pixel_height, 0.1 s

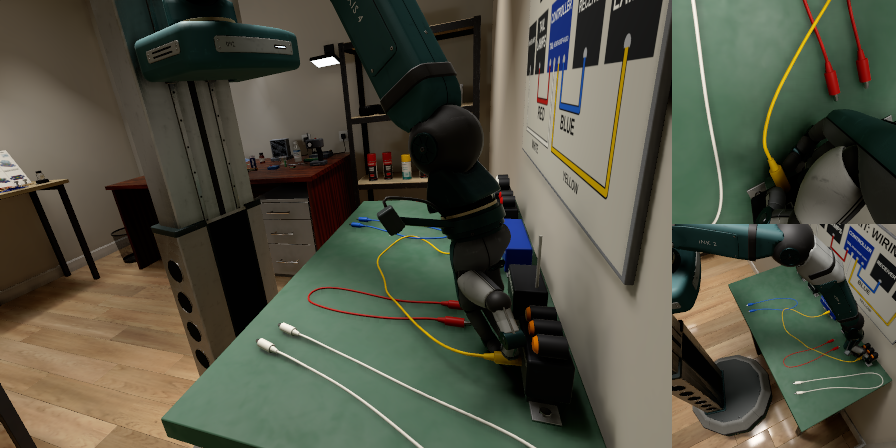R 148 267 275, 17 58 -80, 16 78 60, 11, tips 19 29 107, 18 66 108, 7 43 70. Base. Camera 298, -4 33 94, 99 12 0

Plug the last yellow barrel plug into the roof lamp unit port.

R512358035500500500501t499500500i500500500m499501507 B500500500
